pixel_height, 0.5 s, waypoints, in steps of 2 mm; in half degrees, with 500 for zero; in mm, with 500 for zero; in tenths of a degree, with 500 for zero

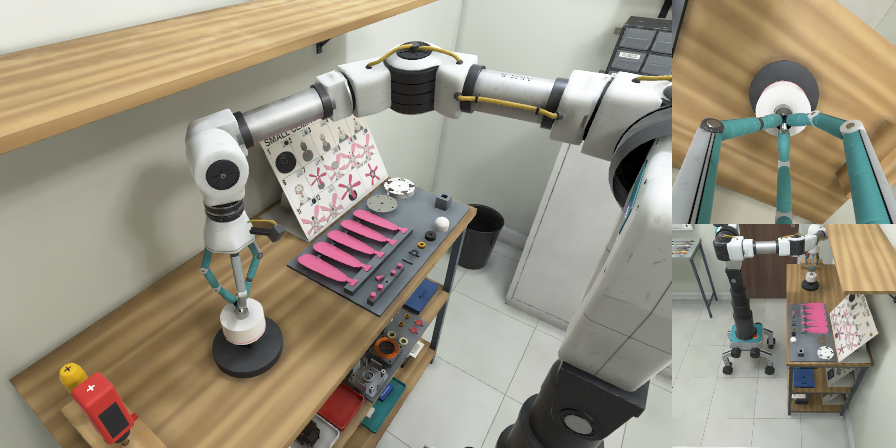R -183 592 532, -4 100 0, -59 -2 -80, 9, tips 0 -9 199, 8 5 199, -11 6 200. Base. Camera 1544, 0 61 79, 100 0 0

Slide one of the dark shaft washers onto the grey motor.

R239303468500500500491t500506498i492494497m509495497 B500500500
